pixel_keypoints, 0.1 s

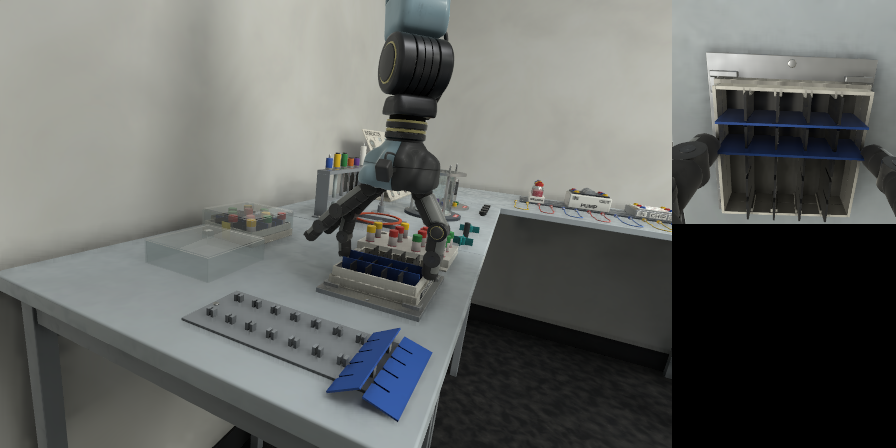R 84 48 585, -9 97 24, -89 -19 42, 120, tips 0 -67 180, 30 126 155, 0 76 179, -30 126 155. Camera 235, 9 -97 -23

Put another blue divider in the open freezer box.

R562432500597560499511530502t500499500i500500500m500502500r500500500
